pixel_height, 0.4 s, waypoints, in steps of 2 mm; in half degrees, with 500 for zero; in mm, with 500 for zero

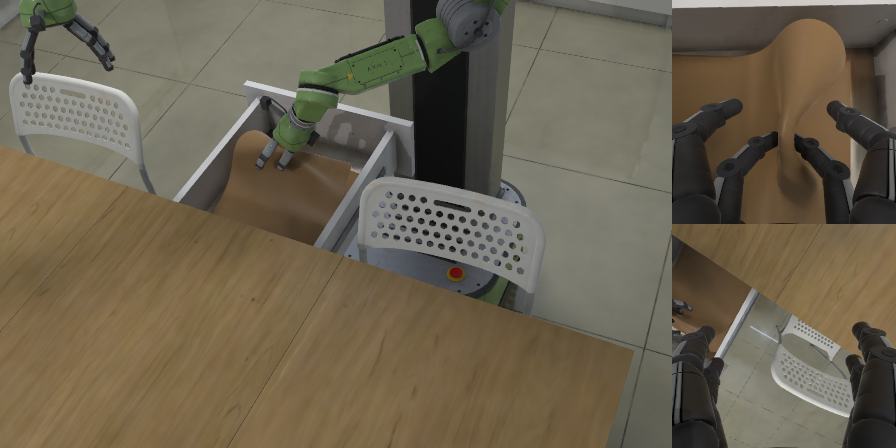R -573 866 1205, 2 99 -15, -99 0 -14, 126, tips 18 -74 147, 18 74 147, -18 74 147, -18 -74 147. L -229 1178 1263, -43 87 24, 49 0 87, 80, tips 18 49 147, 18 -48 147, -18 -9 147, -18 9 146. Camera 1904, -7 74 67, 100 9 0

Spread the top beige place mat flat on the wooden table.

R068065519 L259140405499496498501t500500500i500500500m500505498r500496498
